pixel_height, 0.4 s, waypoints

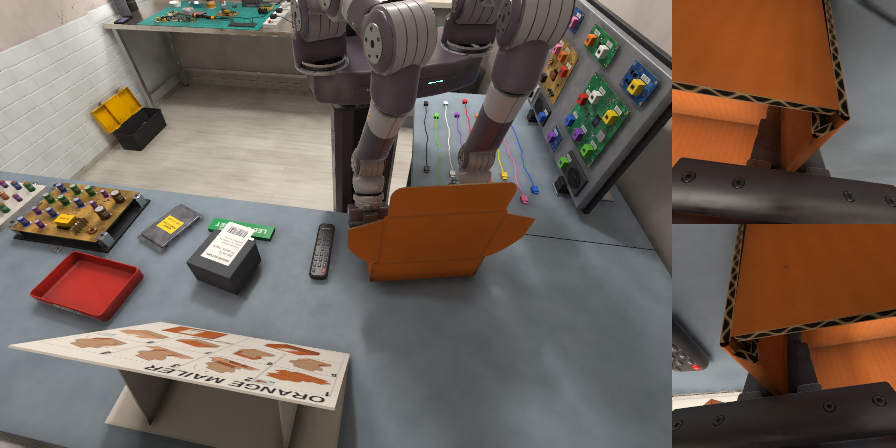R 71 628 460, 3 87 -49, 100 0 6, 12. L 316 629 475, 3 88 -48, 100 -1 6, 12. Base. Camera 659, -1 75 66, 100 2 0

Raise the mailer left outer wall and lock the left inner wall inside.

R367253025498500499499 L465248023499500500499 B500500500
